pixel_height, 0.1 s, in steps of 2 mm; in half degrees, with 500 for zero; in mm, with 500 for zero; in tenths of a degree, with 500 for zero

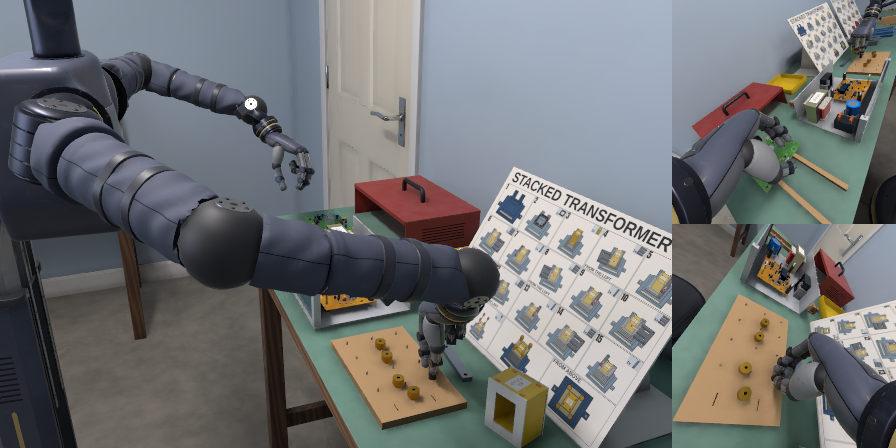R 139 535 778, 0 100 0, -7 0 100, 3, tips 15 37 124, 24 54 126, 6 55 125, -9 40 61, -21 40 55. L -114 444 1388, 2 92 -40, -95 14 28, 26, tips 14 -26 124, 23 -67 125, 6 -67 125, -10 -40 66, -21 -39 59. Base. Camera 1397, -1 37 93, 100 2 0

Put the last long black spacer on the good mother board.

R432355436500500500497t501507498i499496499m500497499r500500498l501501499 L291184476500500500501t500500500i500500500m500500500r500500500l500500500 B500500500
